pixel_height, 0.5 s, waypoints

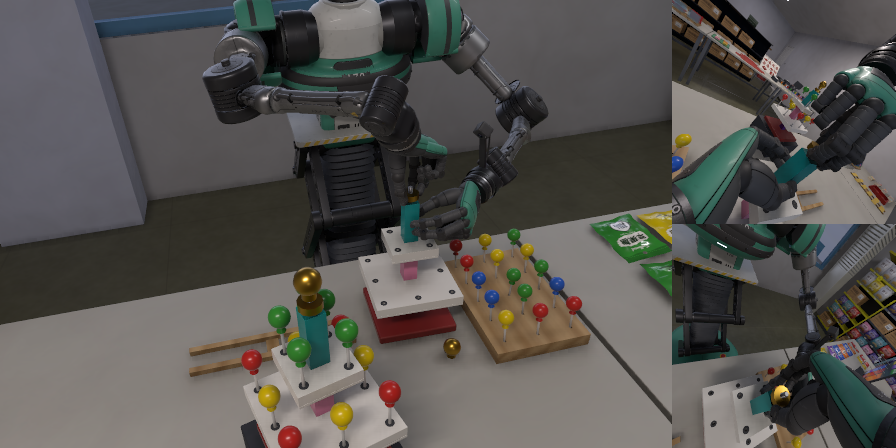R 100 474 788, 0 100 0, 59 0 81, 25, tips 15 27 124, 24 67 125, 7 67 125, -10 40 66, -22 39 59. L 113 536 789, -97 21 -16, -16 -1 99, 21, tips 14 -28 124, 23 -63 126, 6 -64 125, -10 -43 56, -22 -42 51. Base. Camera 754, -3 56 83, 100 6 0

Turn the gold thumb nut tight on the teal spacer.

R409191280499590500475t507549474i497475490m498475488r500500495l501501495 L415221218500500500486t501479494i498515495m499509496r500501500l501501501 B500501500
